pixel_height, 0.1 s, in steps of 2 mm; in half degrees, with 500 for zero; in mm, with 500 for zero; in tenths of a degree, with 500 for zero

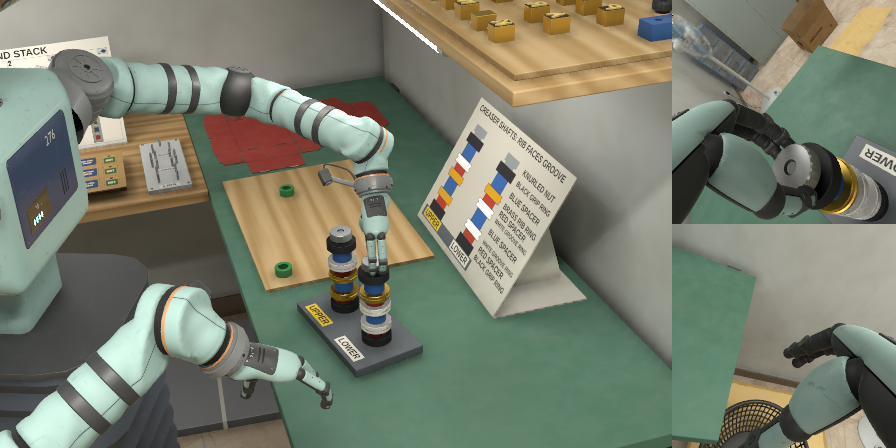R -104 709 842, 4 94 34, 99 0 -12, 81, tips 13 -10 103, 18 89 104, 3 90 105. L 19 785 1262, 0 100 0, -16 0 99, 32, tips 13 -15 104, 20 -61 105, 5 -60 105. Base. Camera 1765, -3 49 87, 100 6 0

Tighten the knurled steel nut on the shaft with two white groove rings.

R285393528t500500500 L372261490499550500485t501485497i499510498m500508497 B500500500
